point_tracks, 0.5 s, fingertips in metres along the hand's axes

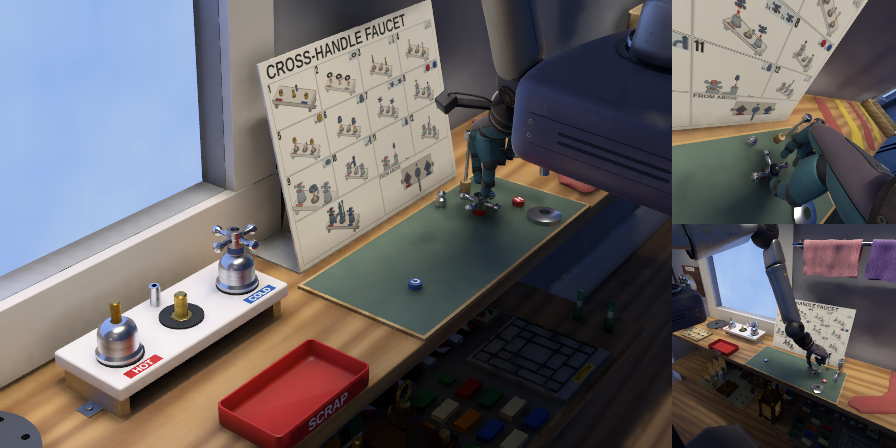R 227 -65 1572, -2 88 47, -10 -47 88, 18, tips 15 24 124, 15 71 126, 7 43 74, -10 40 66, -21 39 60. Base. Camera 734, 1 -88 -47
0: (487.8, 108.8, 1.515)
1: (484.0, 186.6, 1.555)
2: (478.3, 175.9, 1.589)
3 thumb: (0.015, 0.024, 0.124)
4 index: (0.015, 0.071, 0.126)
5 middle: (0.007, 0.043, 0.074)
6 ring: (-0.010, 0.040, 0.066)
7 little: (-0.021, 0.039, 0.060)
base: (0.000, 0.000, 0.000)

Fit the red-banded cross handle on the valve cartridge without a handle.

0: (485.5, 120.5, 1.525)
1: (482.7, 197.7, 1.563)
2: (477.2, 186.9, 1.597)
6 ring: (-0.010, 0.040, 0.065)
7 little: (-0.021, 0.039, 0.059)
